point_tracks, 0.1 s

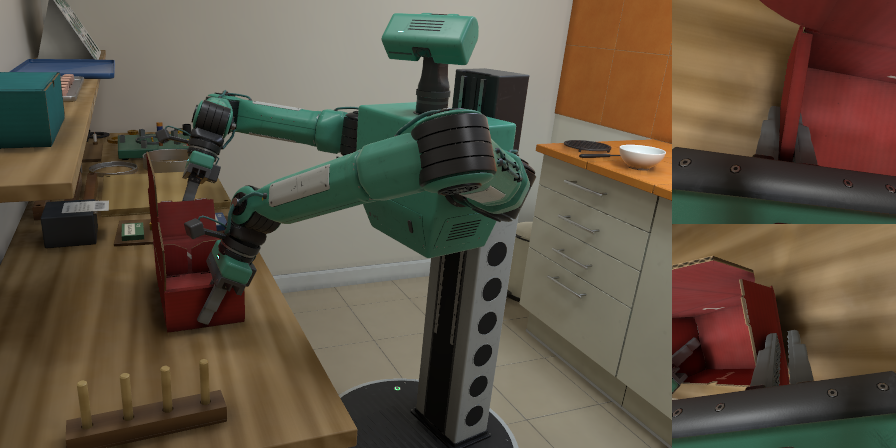R -322 -28 1258, -26 96 -14, -33 5 94, 10. L -231 158 1037, -46 87 15, -35 -33 88, 9. Base. Camera 538, 4 -94 -34
0: (200.2, 156.8, 1.275)
1: (184.6, 209.4, 1.244)
2: (183.3, 210.3, 1.272)
10: (233.6, 253.6, 1.020)
11: (202.3, 309.1, 1.050)
12: (204.8, 316.8, 1.024)
base: (0.000, 0.000, 0.000)

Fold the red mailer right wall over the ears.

0: (201.4, 158.6, 1.240)
1: (185.5, 213.7, 1.210)
2: (183.0, 212.8, 1.259)
10: (233.1, 255.1, 1.020)
11: (202.5, 311.6, 1.047)
12: (204.2, 317.0, 1.030)
